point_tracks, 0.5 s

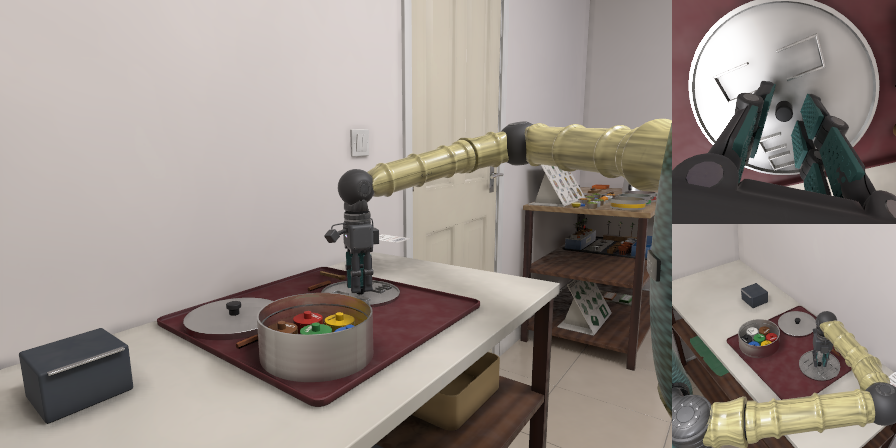R 57 142 1079, 4 98 18, -21 -16 96, 30. Base. Camera 361, -4 -98 -17
0: (356.8, 232.8, 1.058)
1: (361.2, 284.1, 1.055)
2: (355.8, 278.2, 1.103)
base: (0.000, 0.000, 0.000)

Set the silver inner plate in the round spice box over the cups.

0: (357.0, 233.4, 1.057)
1: (359.6, 282.9, 1.068)
2: (357.4, 280.5, 1.087)
